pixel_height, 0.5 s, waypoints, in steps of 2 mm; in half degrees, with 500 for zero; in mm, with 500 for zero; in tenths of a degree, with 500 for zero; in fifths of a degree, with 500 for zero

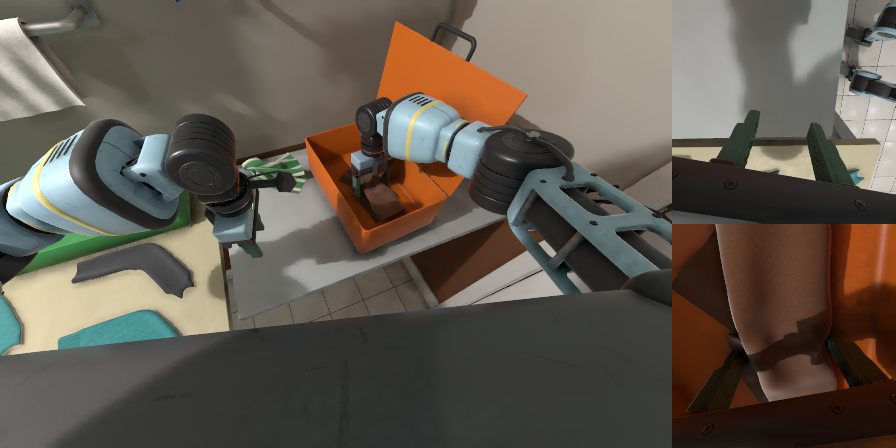R 107 508 461, 7 99 -13, 90 -1 44, 86. L -156 388 215, 0 100 1, 12 1 -99, 50. Base. Head -6 57. Camera 1308, 0 84 54, 100 0 0

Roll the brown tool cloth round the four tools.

R370186400500500499490 L256238460 B500500500
